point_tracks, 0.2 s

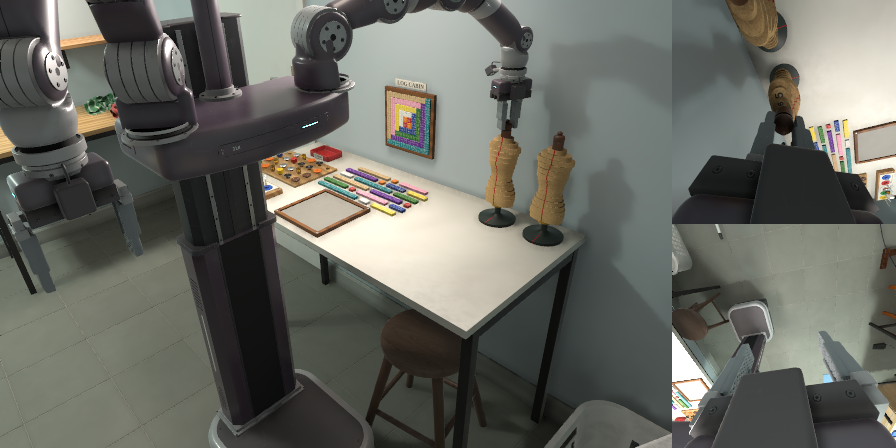R -297 45 593, 6 87 49, -75 37 -56, 94. L 477 -279 1355, 7 87 48, -98 16 -15, 27. Base. Camera 1514, -6 -87 -49
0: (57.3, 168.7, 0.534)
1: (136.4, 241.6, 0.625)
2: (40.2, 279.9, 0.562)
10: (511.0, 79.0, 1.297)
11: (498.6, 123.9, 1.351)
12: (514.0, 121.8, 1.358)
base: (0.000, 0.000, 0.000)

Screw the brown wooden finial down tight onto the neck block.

0: (57.3, 168.5, 0.534)
1: (136.4, 241.5, 0.625)
2: (40.2, 279.7, 0.562)
10: (511.1, 79.1, 1.297)
11: (499.7, 123.0, 1.358)
12: (513.3, 122.6, 1.353)
